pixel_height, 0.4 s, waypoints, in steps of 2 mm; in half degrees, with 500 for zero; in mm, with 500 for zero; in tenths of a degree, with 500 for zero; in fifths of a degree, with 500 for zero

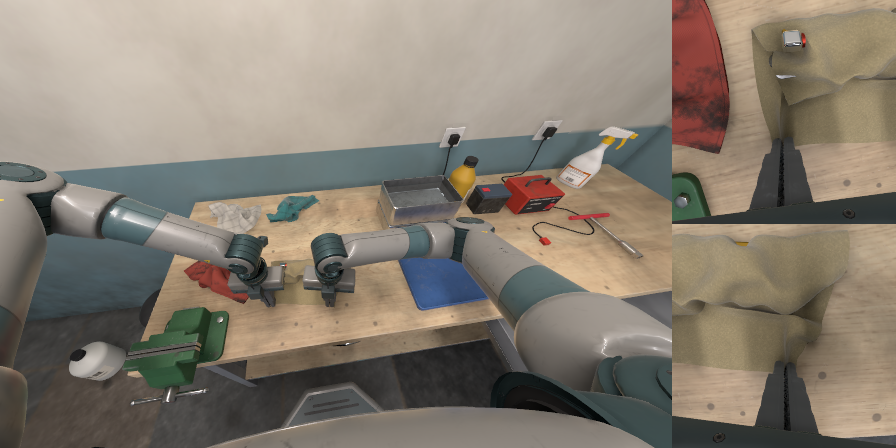R -18 664 276, -1 100 0, 100 1 -8, 2. L -197 664 275, 1 100 0, 100 -1 7, 2. Base. Head -8 48. Camera 1577, 0 75 67, 100 0 0

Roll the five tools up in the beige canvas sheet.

R329297466500500499498 L268297466500500501498 B500500500
